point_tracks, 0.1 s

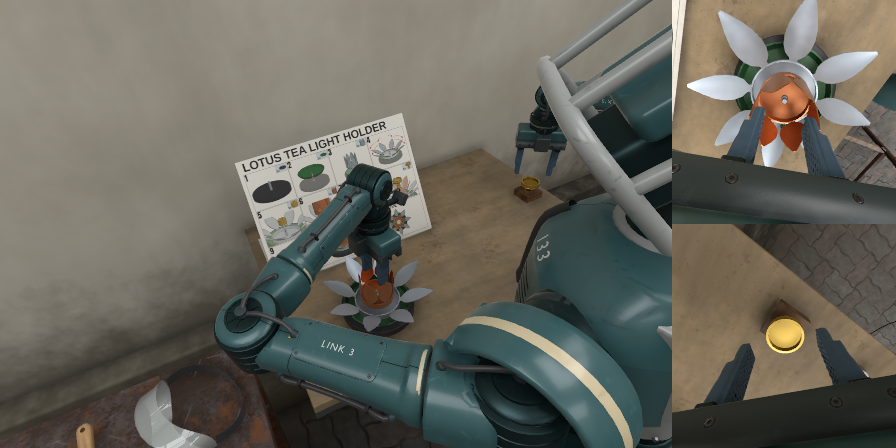R 516 -143 1058, 10 76 64, 95 12 -30, 65. L 77 95 805, 10 77 63, 54 49 -68, 40. Base. Camera 1571, -11 -76 -64
0: (542.5, 126.4, 0.981)
1: (514.6, 167.0, 1.070)
2: (550.2, 169.7, 1.045)
10: (370.9, 224.4, 0.730)
11: (383.0, 279.2, 0.785)
12: (364.8, 262.2, 0.826)
base: (0.000, 0.000, 0.000)

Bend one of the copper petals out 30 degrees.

10: (371.3, 226.3, 0.731)
11: (383.4, 281.0, 0.787)
12: (365.2, 263.8, 0.828)
